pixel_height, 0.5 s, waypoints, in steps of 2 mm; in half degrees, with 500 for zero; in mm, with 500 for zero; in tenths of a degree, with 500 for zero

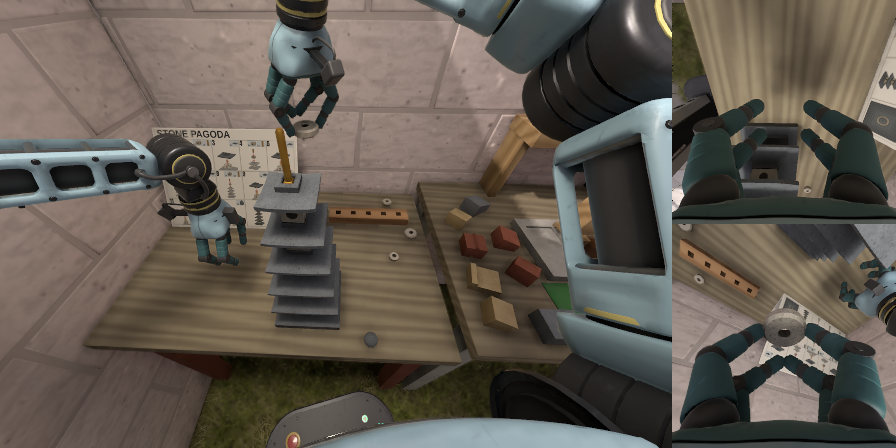R -61 161 398, -15 96 22, -84 0 -55, 38, tips 19 -26 131, 19 28 131, -19 6 125, -19 -6 125. L -234 404 295, 0 100 -1, 4 1 100, 40, tips 18 28 131, 19 -28 131, -19 -28 131, -19 28 131. Base. Camera 1252, 0 73 68, 100 0 0

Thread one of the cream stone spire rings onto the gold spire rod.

R277074589499531500485t500518495i500472490m500496498r500504498 L229248424500500500500t500501500i500500500m500500500r500500500 B500500500
